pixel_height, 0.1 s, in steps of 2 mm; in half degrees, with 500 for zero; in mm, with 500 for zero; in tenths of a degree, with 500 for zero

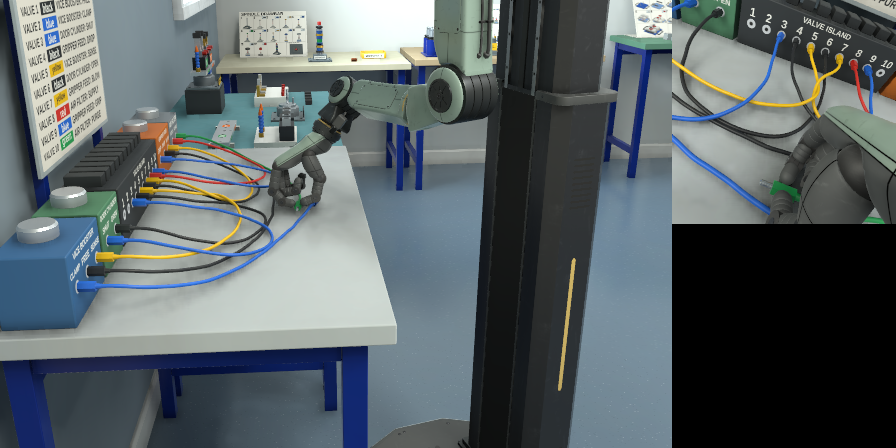R -91 500 1453, 4 96 -27, -99 7 11, 2, tips 22 39 129, 25 66 131, 8 52 86, -14 48 76. Base. Camera 1357, 0 35 94, 100 1 0

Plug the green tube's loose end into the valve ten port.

R295197439500500500498t500504498i501495498m500500497r500500498
